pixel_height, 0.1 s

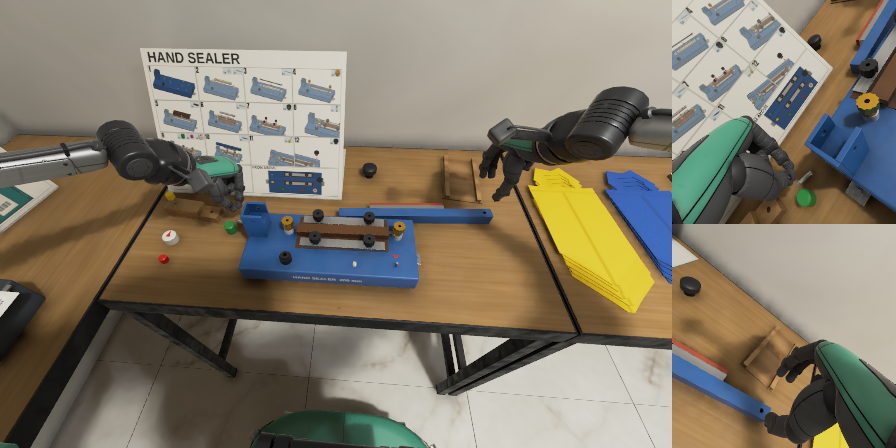R 298 387 399, -1 100 0, 5 0 100, 46, tips 15 17 124, 24 77 125, 7 78 125, -10 40 66, -22 40 59. L -211 429 387, 1 100 -2, -50 -1 -87, 0, tips 15 -41 124, 17 -53 126, 6 -43 68, -9 -41 60, -21 -40 55. Base. Head 4 43. Camera 495, -1 79 62, 100 1 0

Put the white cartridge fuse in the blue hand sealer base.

R492182108500500500501t500500500i500500500m500499500r500500500l500500500 L237207056500483500501t500497499i501503499m500500500r500500500l500500500
